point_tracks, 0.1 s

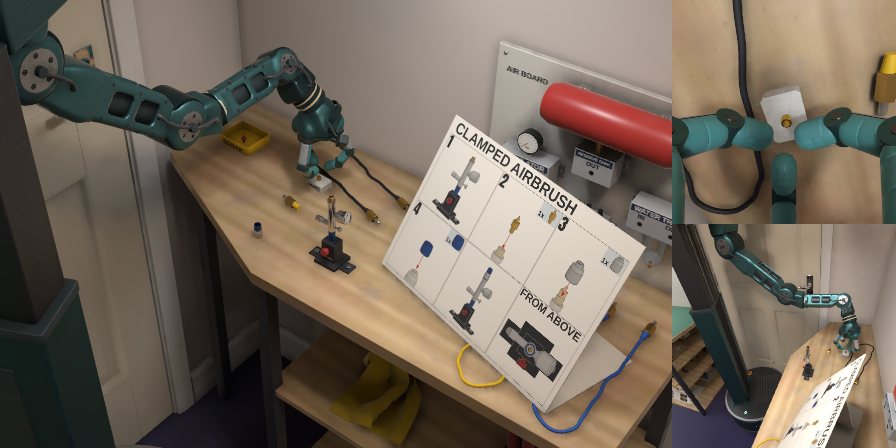R -33 -107 1927, 1 78 63, -100 2 -1, 18, tips 0 -17 136, 15 9 137, -15 9 137. Camera 1171, -1 -77 -63
0: (316.6, 117.4, 1.851)
1: (327.7, 168.6, 1.927)
2: (308.4, 169.0, 1.926)
3: (0.000, -0.017, 0.136)
4: (0.015, 0.009, 0.137)
5: (-0.015, 0.009, 0.137)

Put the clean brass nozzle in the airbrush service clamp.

0: (316.9, 124.5, 1.857)
1: (328.0, 175.3, 1.933)
2: (308.7, 175.7, 1.933)
4: (0.015, 0.008, 0.137)
5: (-0.016, 0.008, 0.137)
